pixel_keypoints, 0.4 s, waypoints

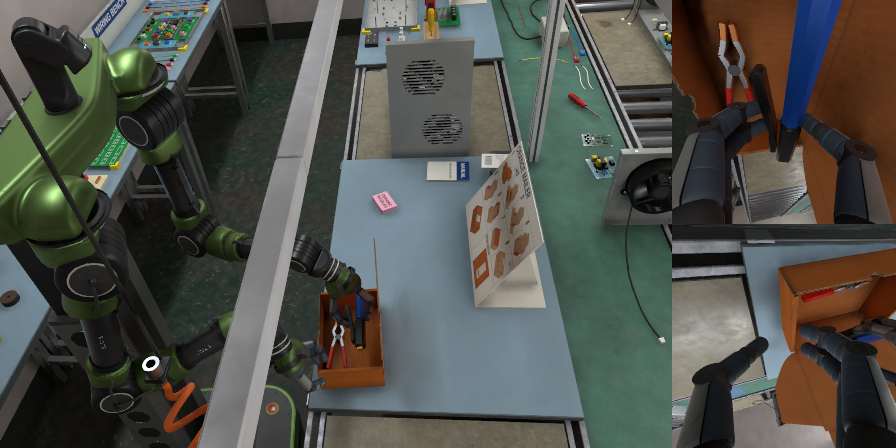R -38 348 1388, 56 41 72, -8 -84 54, 35, tips 0 -26 146, 12 25 147, -12 26 147. L 52 244 1511, 31 84 45, 95 -22 -23, 35, tips 0 26 144, 12 -29 146, -12 -25 146. Base. Camera 1342, -11 -72 -69

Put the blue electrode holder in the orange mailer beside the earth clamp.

R452697500484734499482697501t500500500i500500500m500500500 L507601521528652521513656519t500475490i500522493m500522492
